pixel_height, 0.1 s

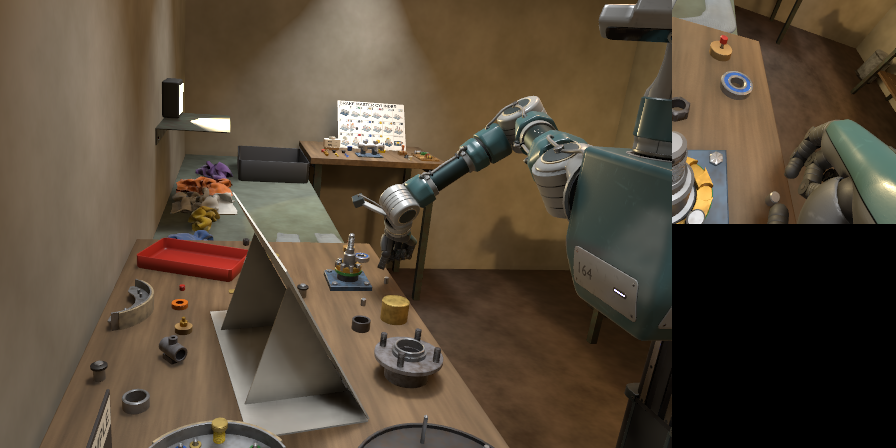R 166 508 1320, -14 99 4, 37 1 93, 13, tips 18 27 106, 18 67 107, 6 43 74, -10 40 66, -21 39 60. Base. Camera 555, 2 29 96, 100 -8 0

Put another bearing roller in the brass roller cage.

R387270036501496500501t500500500i500500500m500500500r500500501l500500500 B500500500
